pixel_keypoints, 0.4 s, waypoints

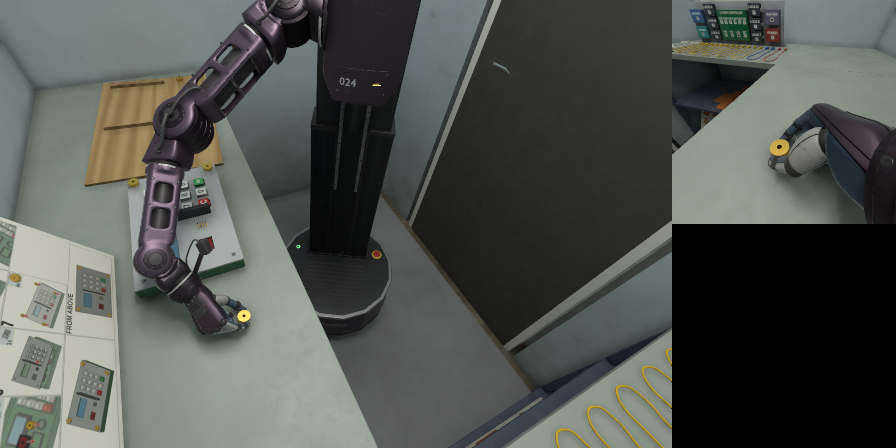R -189 190 658, 53 34 78, 37 73 -57, 10, tips 13 23 105, 13 55 105, 6 37 55, -9 36 49, -18 35 44. Base. Camera 1501, 7 -64 -77

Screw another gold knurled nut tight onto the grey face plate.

R356625500406629498409645503t500499500i500501500m500500500r500500499l500500500 B500500500
